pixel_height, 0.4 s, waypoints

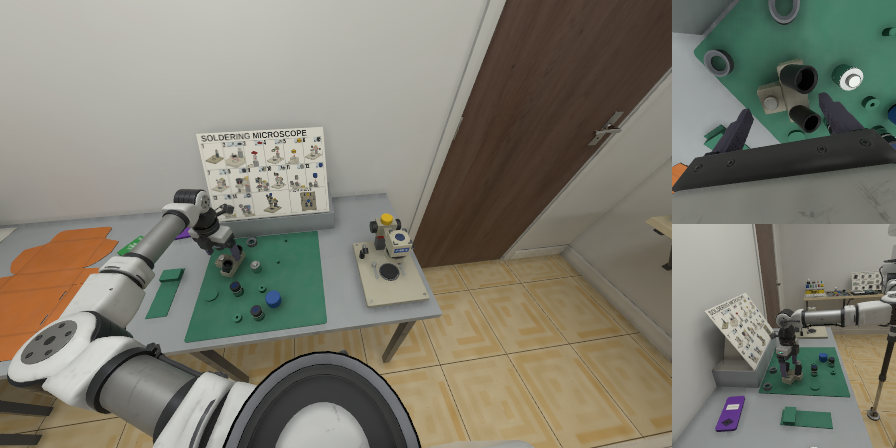R -373 600 448, 0 100 0, 97 0 -23, 92. Base. Camera 676, 0 72 70, 100 0 0

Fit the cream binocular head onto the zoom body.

R227260032 B500500500
